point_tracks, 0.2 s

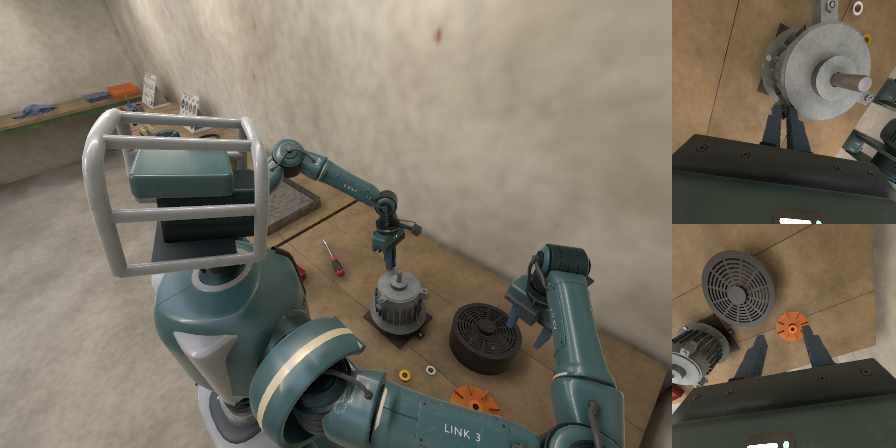R 405 230 650, 9 78 62, 51 50 -70, 50. L 171 126 952, 14 89 44, -64 42 -64, 9. Base. Camera 869, -10 -79 -61
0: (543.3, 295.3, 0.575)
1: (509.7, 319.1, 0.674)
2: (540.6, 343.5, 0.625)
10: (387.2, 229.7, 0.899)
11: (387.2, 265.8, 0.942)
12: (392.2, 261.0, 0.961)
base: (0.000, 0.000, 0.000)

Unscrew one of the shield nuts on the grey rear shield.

0: (543.2, 295.1, 0.576)
1: (509.6, 319.0, 0.674)
2: (540.5, 343.4, 0.625)
10: (387.4, 228.8, 0.896)
11: (384.8, 265.2, 0.940)
12: (394.3, 259.8, 0.959)
